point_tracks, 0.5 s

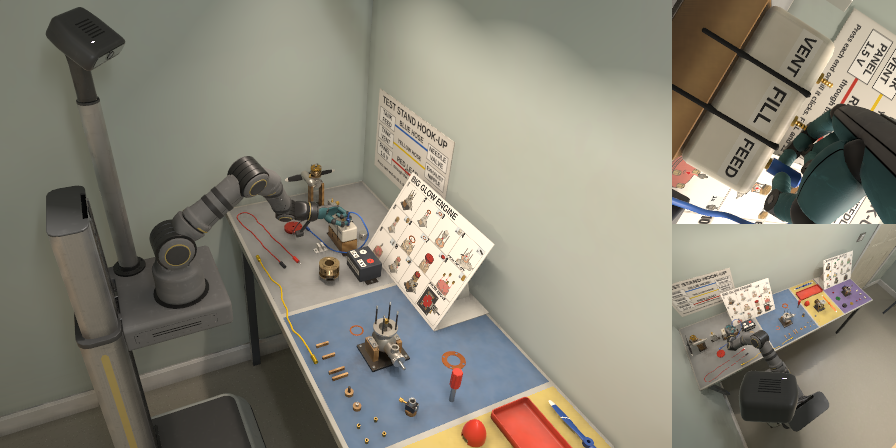R 45 -3 1767, 85 49 -18, 47 -56 69, 0, tips 12 31 90, 15 48 92, 6 38 53. Base. Camera 1108, 2 -82 -57
0: (317.8, 204.2, 1.789)
1: (347.5, 223.8, 1.760)
2: (350.2, 220.4, 1.774)
3: (0.012, 0.031, 0.090)
4: (0.015, 0.048, 0.092)
5: (0.006, 0.038, 0.053)
base: (0.000, 0.000, 0.000)

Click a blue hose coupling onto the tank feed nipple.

0: (317.2, 206.1, 1.791)
1: (346.8, 225.8, 1.763)
2: (349.6, 222.3, 1.777)
3: (0.018, 0.053, 0.075)
4: (0.022, 0.025, 0.072)
